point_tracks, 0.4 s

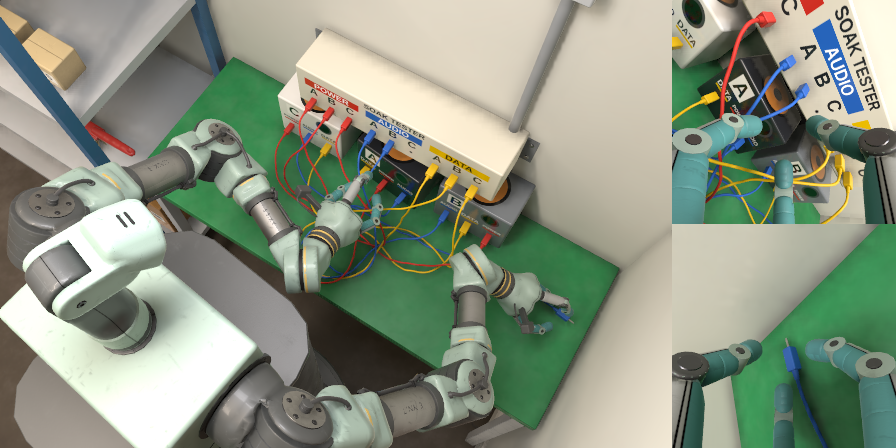R 452 182 1343, 81 41 42, -52 18 83, 44, tips 0 -30 147, 26 15 146, -26 15 146. L 55 -69 1272, 48 -63 61, 14 -63 -76, 45, tips 0 30 147, 26 -15 146, -26 -16 146. Base. Camera 1372, -3 -38 -93
0: (513.5, 290.1, 1.292)
1: (566.6, 310.2, 1.316)
2: (541.5, 312.2, 1.369)
3: (0.000, -0.030, 0.147)
4: (0.026, 0.015, 0.146)
5: (-0.026, 0.015, 0.146)
10: (333.7, 226.4, 1.199)
11: (366.0, 176.1, 1.247)
12: (360.3, 198.5, 1.297)
13: (0.000, 0.030, 0.147)
14: (0.026, -0.015, 0.146)
15: (-0.026, -0.016, 0.146)
base: (0.000, 0.000, 0.000)

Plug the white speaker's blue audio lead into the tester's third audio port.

0: (513.7, 290.2, 1.292)
1: (566.7, 310.4, 1.316)
2: (541.6, 312.3, 1.370)
4: (0.027, 0.015, 0.146)
10: (278.9, 218.2, 1.225)
11: (309.6, 169.6, 1.281)
12: (306.2, 192.9, 1.328)
15: (-0.026, -0.015, 0.147)
